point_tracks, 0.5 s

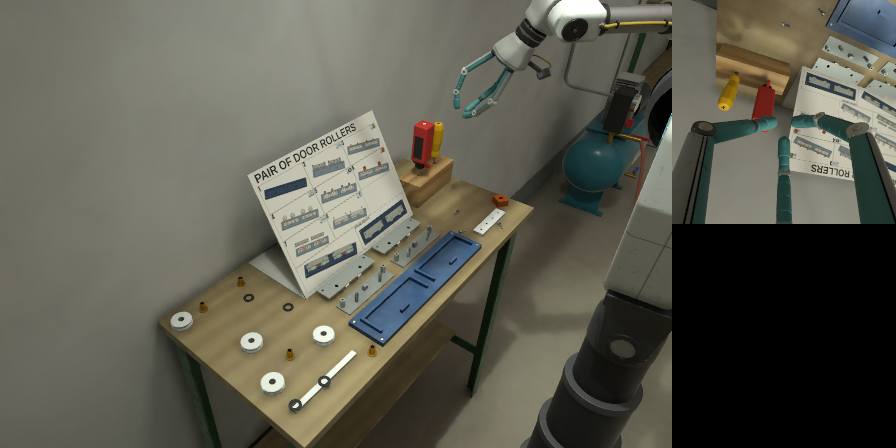R 306 -274 1201, -46 57 67, -71 22 -67, 20, tips 0 -16 199, 14 8 200, -15 9 200. Base. Camera 801, -1 -80 -60
0: (497.9, 68.7, 1.120)
1: (468.1, 107.5, 1.214)
2: (459.0, 108.6, 1.187)
3: (0.000, -0.016, 0.199)
4: (0.014, 0.008, 0.200)
5: (-0.015, 0.009, 0.200)
base: (0.000, 0.000, 0.000)

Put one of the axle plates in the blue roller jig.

0: (512.2, 71.3, 1.097)
1: (497.3, 118.0, 1.186)
2: (488.3, 122.3, 1.162)
3: (0.000, -0.016, 0.200)
4: (0.015, 0.009, 0.200)
